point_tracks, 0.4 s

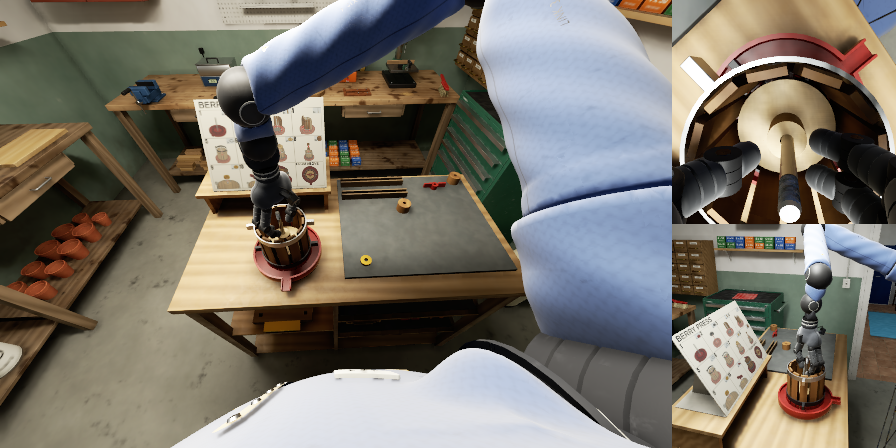R -163 -3 668, -1 63 78, -64 60 -49, 36, tips 0 -30 176, 15 29 178, -15 29 178. Base. Head -10 50. Camera 1543, 0 -64 -77
0: (271.8, 192.4, 0.574)
1: (287.4, 216.6, 0.681)
2: (273.1, 227.8, 0.654)
3: (0.000, -0.030, 0.176)
4: (0.015, 0.029, 0.178)
5: (-0.015, 0.029, 0.178)
base: (0.000, 0.000, 0.000)
head: (-0.182, 0.870)

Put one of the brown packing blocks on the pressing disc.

0: (268.8, 182.0, 0.549)
1: (285.6, 208.9, 0.656)
2: (270.5, 220.3, 0.628)
5: (-0.015, 0.028, 0.178)
